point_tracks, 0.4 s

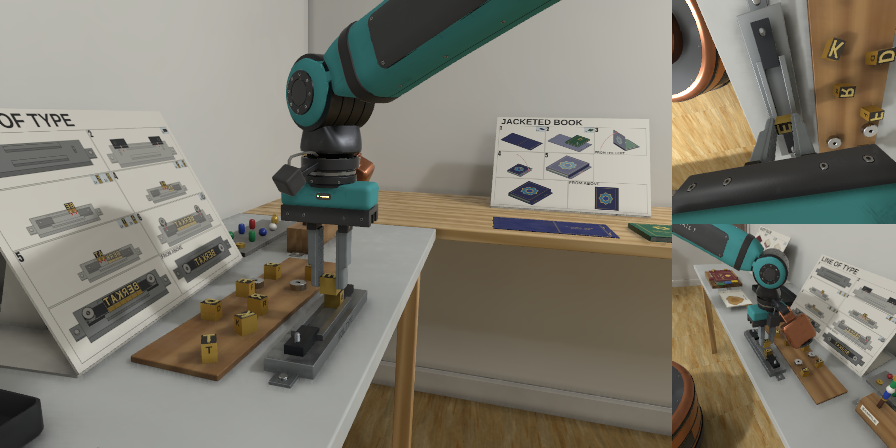R -8 67 607, -1 97 22, -95 -8 29, 21. Camera 262, 1 -98 -22
0: (329.0, 181.4, 0.580)
1: (344.1, 277.6, 0.601)
2: (313.2, 274.1, 0.613)

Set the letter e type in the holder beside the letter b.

0: (328.4, 195.3, 0.585)
1: (335.5, 289.3, 0.609)
2: (320.5, 287.5, 0.615)
